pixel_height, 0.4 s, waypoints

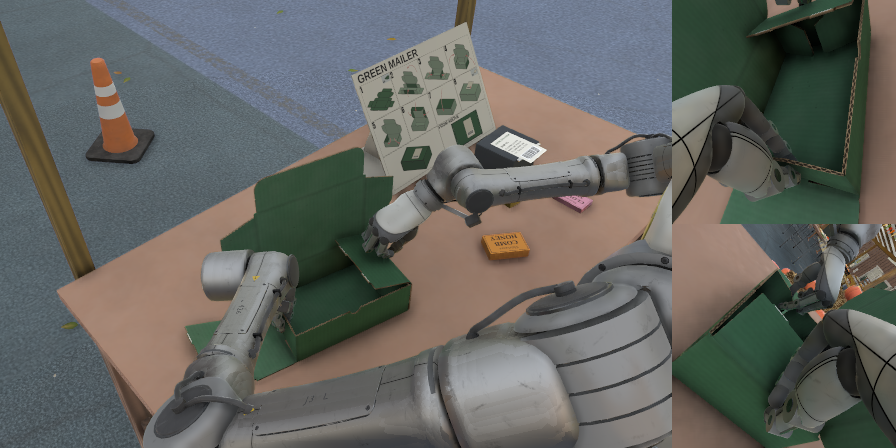R 90 857 851, -27 95 15, -83 -15 -53, 0, tips 15 27 135, 23 34 119, 7 47 80, -11 43 71. L -97 893 715, 4 100 -8, -37 -6 -93, 0, tips 17 -41 134, 21 -55 135, 7 -48 68, -11 -46 58. Base. Camera 938, 0 67 74, 100 0 0

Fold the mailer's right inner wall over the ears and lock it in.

R379264056506501489534t496475499i494524516m500500499r500500500 L283324037496500497500t502482494i501513494m500500500r500499503
